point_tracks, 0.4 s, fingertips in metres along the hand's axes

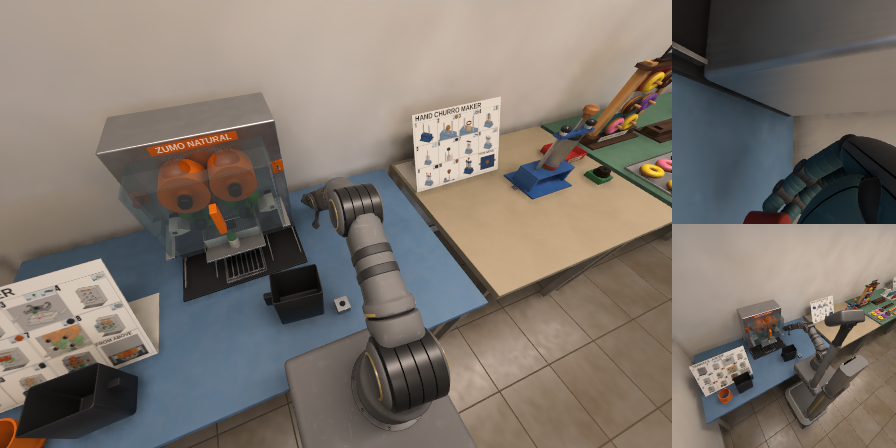R -74 -67 997, 32 21 92, -82 -43 38, 15, tips 13 24 105, 18 50 105, 4 53 105. Base. Camera 786, 0 -64 -77
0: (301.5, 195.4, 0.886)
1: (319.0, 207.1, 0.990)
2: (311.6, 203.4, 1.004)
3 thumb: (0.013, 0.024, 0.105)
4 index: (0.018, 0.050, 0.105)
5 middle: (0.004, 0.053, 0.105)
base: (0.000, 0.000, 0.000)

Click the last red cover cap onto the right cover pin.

0: (300.3, 190.2, 0.797)
1: (319.0, 189.3, 0.905)
2: (313.7, 189.3, 0.912)
3 thumb: (0.013, 0.033, 0.103)
4 index: (0.017, 0.045, 0.103)
5 middle: (0.004, 0.048, 0.104)
